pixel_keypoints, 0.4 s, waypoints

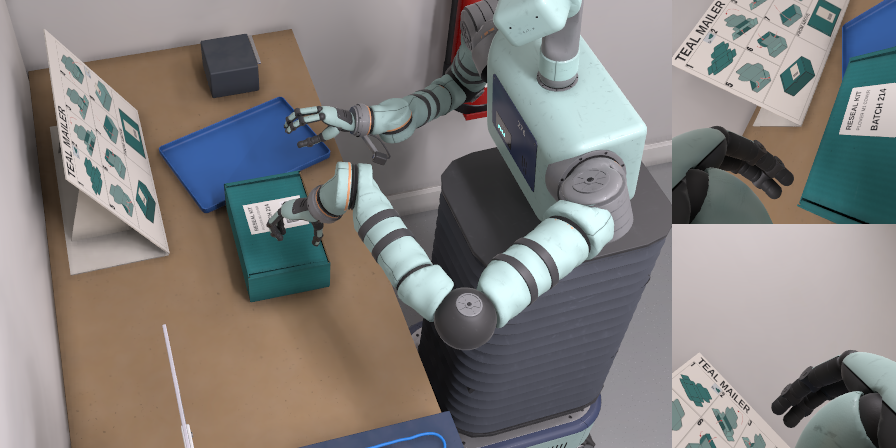R -77 -172 1888, -89 42 20, -41 -51 -76, 39, tips 12 13 105, 18 65 105, 4 66 106. L -66 21 1711, -2 64 76, 95 24 -17, 50, tips 12 -8 105, 18 -70 105, 3 -71 106. Base. Camera 2307, 2 -64 -77

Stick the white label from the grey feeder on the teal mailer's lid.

done
